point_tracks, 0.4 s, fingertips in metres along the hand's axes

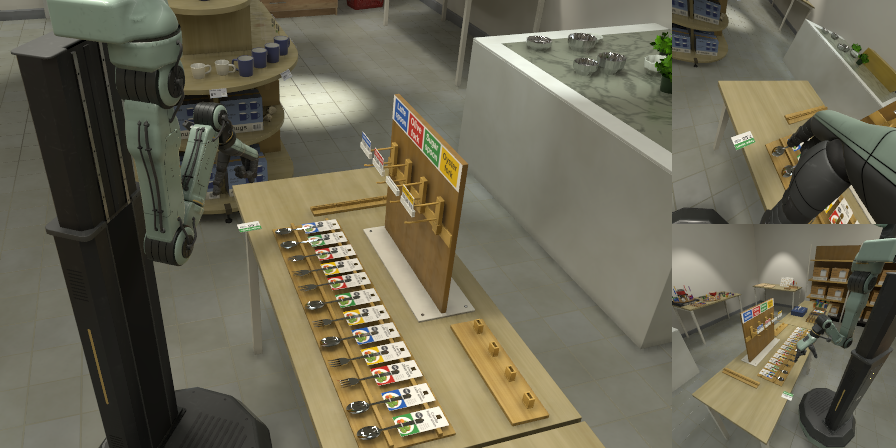R -290 -114 1880, -13 88 46, 62 -29 73, 83, tips 19 -13 147, 20 125 149, 8 53 90, -13 49 79. Base. Camera 1201, 2 -83 -55
0: (236.4, 143.8, 1.825)
1: (220.4, 187.4, 1.842)
2: (246.6, 178.7, 1.917)
3 thumb: (0.019, -0.013, 0.147)
4 index: (0.020, 0.125, 0.149)
5 middle: (0.008, 0.053, 0.090)
6 ring: (-0.013, 0.049, 0.079)
base: (0.000, 0.000, 0.000)

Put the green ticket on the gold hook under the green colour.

0: (236.3, 143.8, 1.825)
1: (220.4, 187.4, 1.842)
2: (246.5, 178.7, 1.917)
3 thumb: (0.020, -0.013, 0.148)
4 index: (0.020, 0.125, 0.148)
6 ring: (-0.013, 0.049, 0.080)
base: (-0.009, -0.001, 0.183)
